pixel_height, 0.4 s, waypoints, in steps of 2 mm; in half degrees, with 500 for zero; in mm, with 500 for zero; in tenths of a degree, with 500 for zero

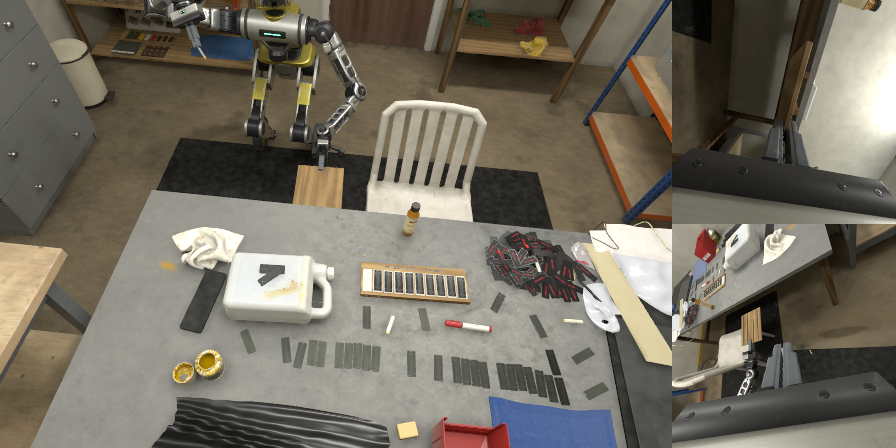R -471 841 1405, 30 70 -65, -92 39 0, 1. L -8 1241 1182, -5 1 -100, 0 -100 -1, 5. Base. Camera 1848, 4 81 59, 100 -4 0

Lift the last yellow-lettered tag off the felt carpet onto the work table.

R198053484500500500499 L320174285499500500495 B500500500
